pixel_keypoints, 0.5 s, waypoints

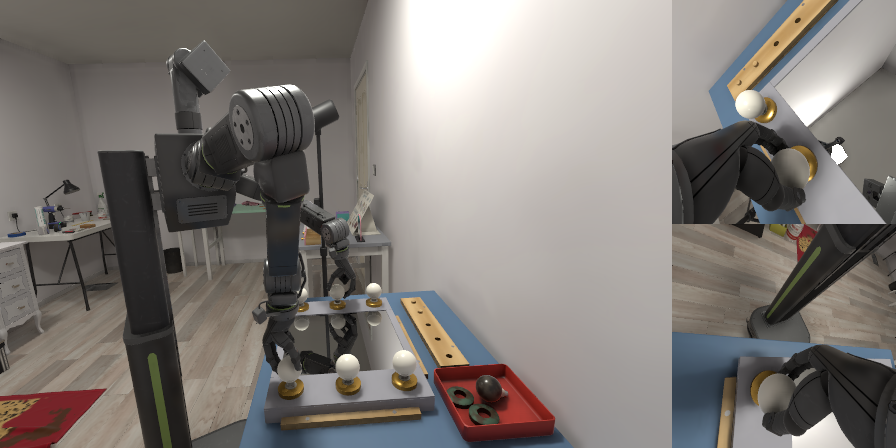R -98 295 645, 45 89 -7, -67 38 64, 43, tips 12 11 104, 20 67 106, 5 67 105, -9 36 47, -18 35 43. L 5 217 1013, -45 87 19, -89 -42 -21, 43, tips 12 -12 104, 20 -67 106, 5 -67 105, -8 -35 48, -18 -34 43. Base. Camera 506, -4 -98 -20

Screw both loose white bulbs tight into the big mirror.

R457621540448713497458709503t503518497i499490498m500490498r500499500l500500500 L504561442497590521503608475t502481497i499510499m500508498r500500500l500499500 B500500500
